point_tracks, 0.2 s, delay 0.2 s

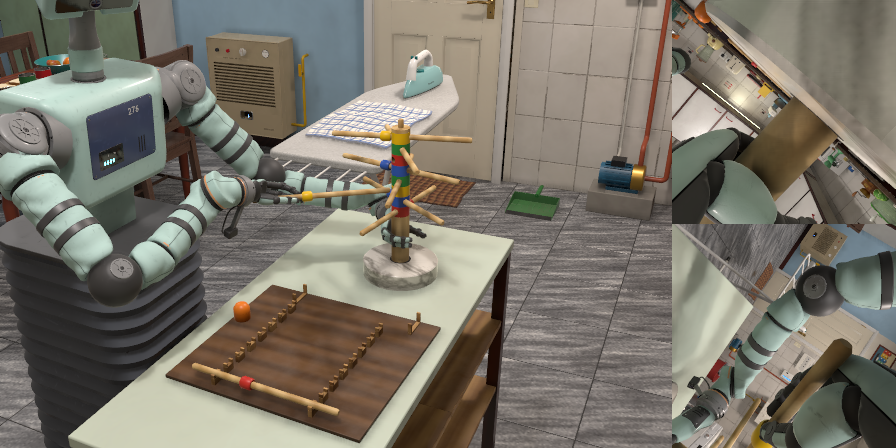R -91 -55 1613, 96 19 22, -13 -42 90, 6, tips 13 31 104, 18 48 105, 3 50 105. L 174 33 1662, 73 28 -63, 69 -32 65, 36, tips 13 -15 105, 18 -64 105, 4 -64 105. Base. Camera 1657, -2 -90 -42
0: (237.7, 186.2, 1.587)
1: (293.0, 199.6, 1.602)
2: (292.1, 195.0, 1.625)
3: (0.013, 0.031, 0.104)
4: (0.018, 0.048, 0.105)
5: (0.003, 0.050, 0.105)
10: (372.5, 222.8, 1.737)
11: (421.3, 233.5, 1.680)
12: (405.6, 242.1, 1.643)
13: (0.013, -0.015, 0.105)
14: (0.018, -0.064, 0.105)
15: (0.004, -0.064, 0.105)
base: (0.000, 0.000, 0.000)

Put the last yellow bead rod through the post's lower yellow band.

0: (242.8, 186.3, 1.587)
1: (297.9, 199.1, 1.605)
2: (297.2, 195.5, 1.623)
3: (0.012, 0.036, 0.103)
4: (0.017, 0.046, 0.104)
5: (0.004, 0.047, 0.104)
10: (372.4, 222.8, 1.737)
11: (421.1, 233.5, 1.680)
12: (405.5, 242.0, 1.643)
13: (0.013, -0.014, 0.104)
14: (0.018, -0.063, 0.105)
15: (0.004, -0.064, 0.104)
